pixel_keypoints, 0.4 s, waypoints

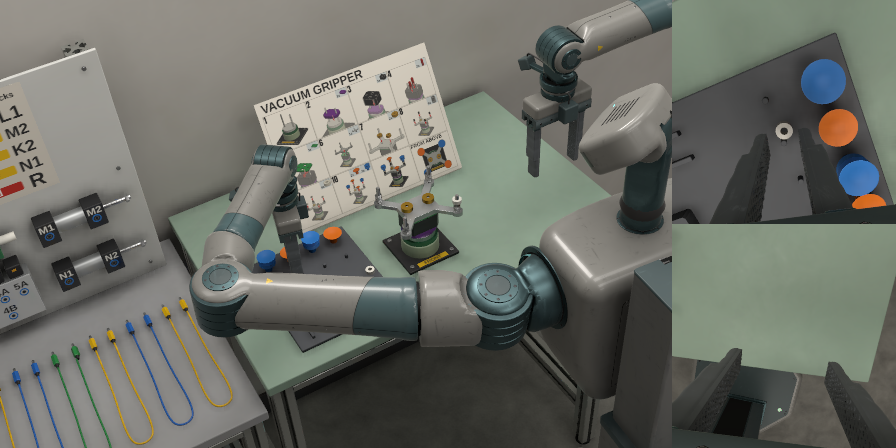R 436 -126 1829, 11 74 67, 89 -37 27, 84. L -85 79 1875, 12 74 66, -23 -63 74, 30. Base. Camera 1355, -11 -74 -67

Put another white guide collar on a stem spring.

R718332500 L450509511456560511460584511 B500500500
